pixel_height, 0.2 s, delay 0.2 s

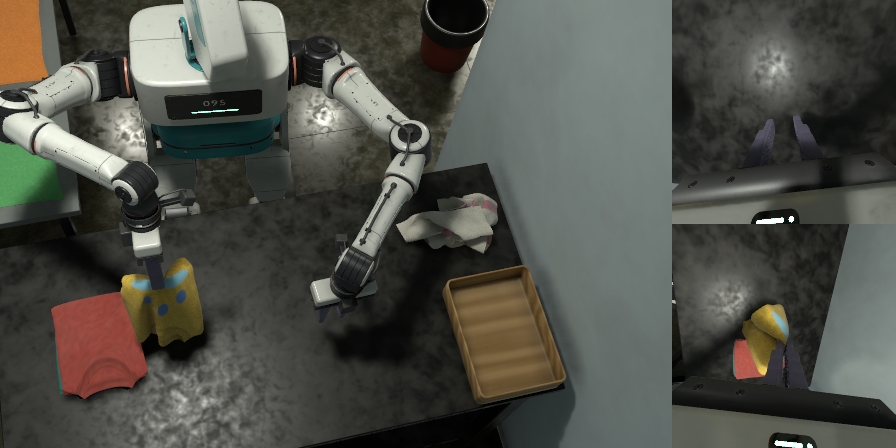R -228 1595 621, 7 94 -32, 21 -33 -92, 5. L 122 1788 631, -11 99 -1, 95 11 30, 36. Base. Camera 1882, 7 90 43, 100 -7 0

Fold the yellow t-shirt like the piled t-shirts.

R177245281518503503502 L330312094 B500500500
